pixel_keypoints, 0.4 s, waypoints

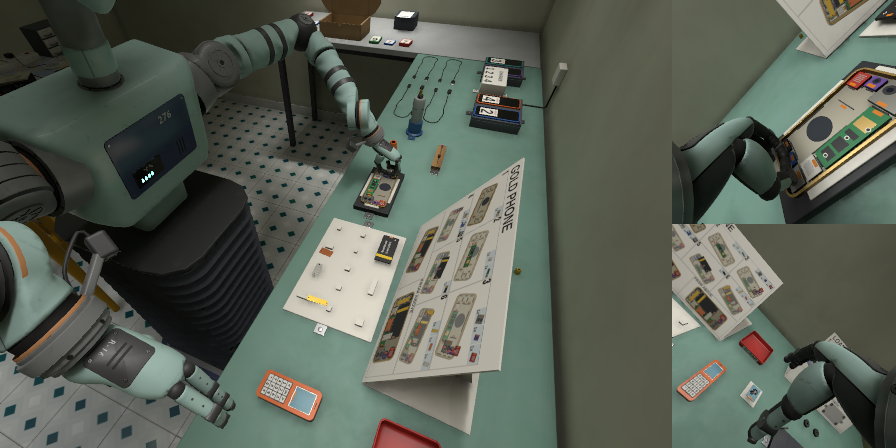R -158 173 336, 2 67 74, 93 27 -27, 81, tips 13 -10 103, 18 89 104, 3 90 105. L 155 -147 965, 3 68 73, -96 -19 21, 0, tips 14 -33 89, 17 -42 90, 6 -37 58. Base. Camera 629, -2 -67 -74

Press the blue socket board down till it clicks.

R296675502315715501392773502 L554371496546422497555425495t501498500i500502500m500500500 B500500500
